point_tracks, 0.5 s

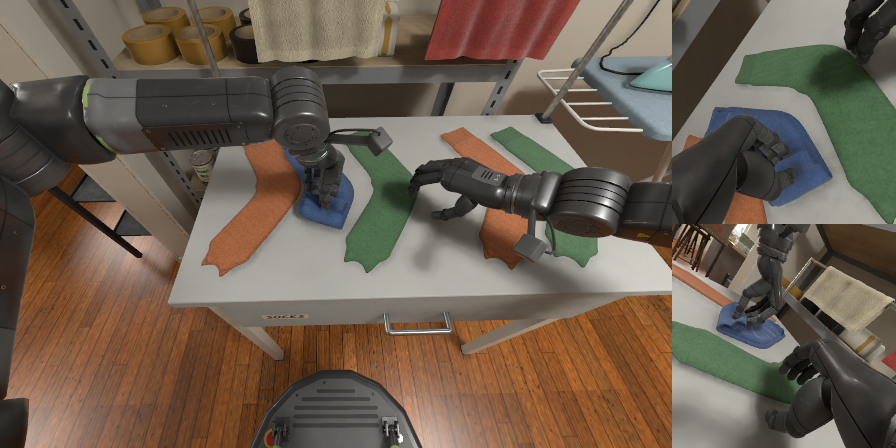R 171 -42 501, -35 27 90, -68 -73 -4, 47, tips 15 16 125, 21 78 125, 4 78 125, -12 78 122, -28 80 110. L -17 -45 517, -8 77 64, -28 60 -75, 6, tips 16 -37 124, 21 -57 126, 3 -58 126, -14 -58 123, -30 -61 111. Base. Head 0 46. Camera 1252, 0 -57 -82
0: (477.8, 173.5, 0.393)
1: (436.9, 214.2, 0.503)
2: (413.3, 188.0, 0.500)
3: (0.015, 0.016, 0.125)
4: (0.021, 0.078, 0.125)
5: (0.004, 0.078, 0.125)
6: (-0.012, 0.078, 0.122)
7: (-0.028, 0.080, 0.110)
10: (330.5, 140.6, 0.440)
11: (324.1, 203.3, 0.507)
12: (328.1, 196.4, 0.526)
13: (0.016, -0.037, 0.124)
14: (0.021, -0.057, 0.126)
15: (0.003, -0.058, 0.126)
16: (-0.014, -0.058, 0.123)
17: (-0.030, -0.061, 0.111)
base: (0.000, 0.000, 0.000)
head: (-0.001, 0.797)

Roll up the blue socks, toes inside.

0: (477.8, 173.6, 0.394)
1: (437.0, 214.2, 0.503)
2: (413.4, 188.0, 0.500)
3: (0.015, 0.015, 0.124)
4: (0.021, 0.079, 0.125)
6: (-0.012, 0.078, 0.121)
10: (328.2, 139.8, 0.426)
11: (323.6, 203.1, 0.502)
12: (332.7, 183.1, 0.537)
13: (0.015, -0.019, 0.125)
14: (0.021, -0.073, 0.125)
15: (0.004, -0.074, 0.125)
16: (-0.013, -0.073, 0.121)
17: (-0.028, -0.075, 0.109)
